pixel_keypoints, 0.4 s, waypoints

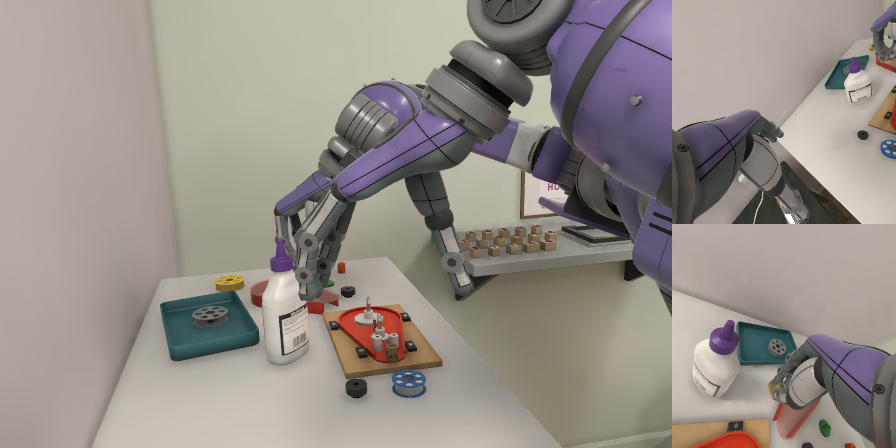R -49 53 861, 6 97 23, -96 -1 30, 4, tips 15 36 124, 24 55 125, 7 56 125, -10 42 57. L 42 45 458, 5 97 23, 98 0 -21, 96, tips 15 12 123, 21 -106 124, 4 -106 125, -13 -107 122. Base. Camera 1261, -5 -97 -23

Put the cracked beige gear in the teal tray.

R398454509411567511400567508t501512496i498494498m499494498r500501499 L545358500 B500500500
